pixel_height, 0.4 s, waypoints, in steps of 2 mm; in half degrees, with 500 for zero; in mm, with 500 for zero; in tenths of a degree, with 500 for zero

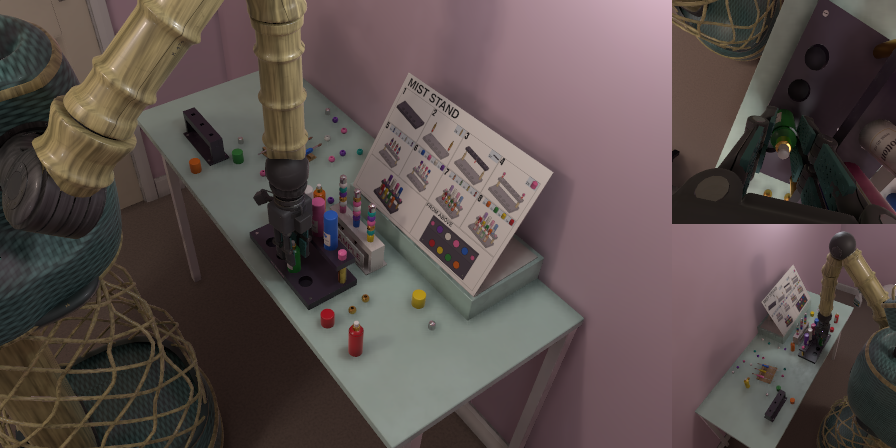R -96 1042 955, 0 100 -1, 72 1 70, 27. Base. Camera 1901, 0 71 70, 100 0 0

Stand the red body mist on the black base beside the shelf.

R292248430500500500515 B500500500
